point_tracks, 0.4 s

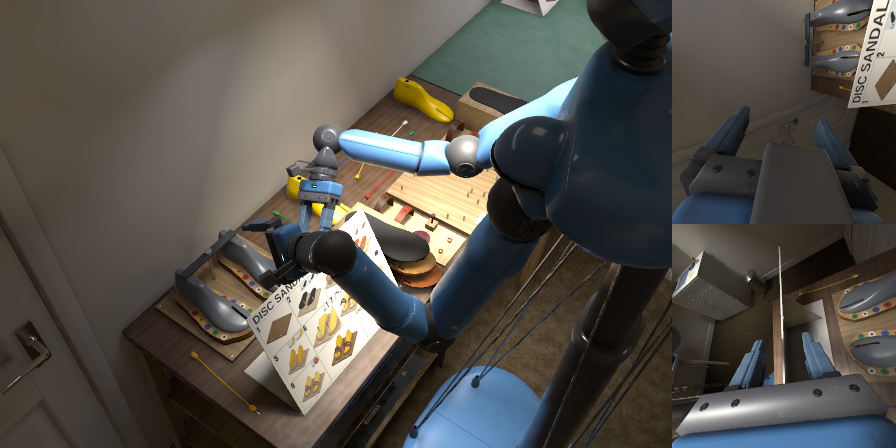R -53 23 1543, -17 99 -4, -79 -11 61, 51. L -150 52 1295, -66 2 75, 29 93 23, 94. Base. Camera 2285, 0 -67 -75
0: (320.6, 181.9, 1.549)
1: (323.9, 234.5, 1.522)
2: (300.5, 231.0, 1.565)
10: (296.3, 250.7, 1.205)
11: (267.4, 276.5, 1.308)
12: (248.8, 222.8, 1.281)
base: (0.000, 0.000, 0.000)

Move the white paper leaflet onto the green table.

0: (317.9, 185.9, 1.548)
1: (320.2, 238.0, 1.515)
2: (299.8, 235.6, 1.565)
10: (297.1, 250.3, 1.205)
11: (268.0, 276.1, 1.308)
12: (249.5, 222.3, 1.281)
